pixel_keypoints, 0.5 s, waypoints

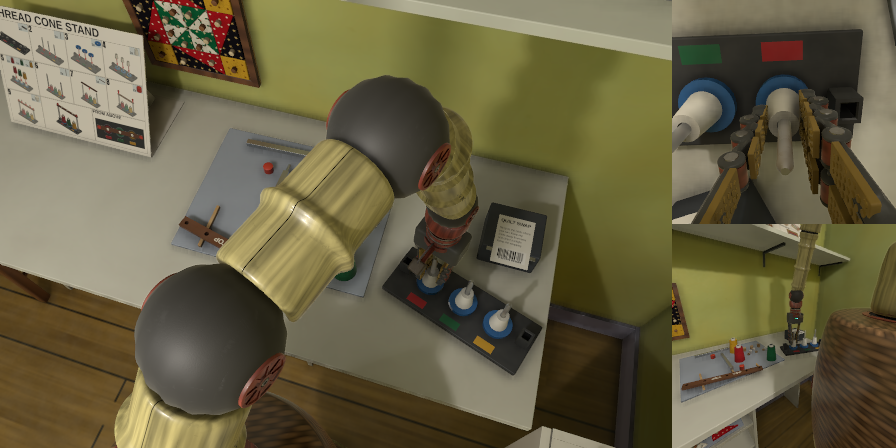R 199 99 1122, 4 48 88, -80 -51 32, 27. Base. Camera 1931, -4 -49 -87

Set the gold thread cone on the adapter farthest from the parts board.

R602532501612586496578555505 B500500501
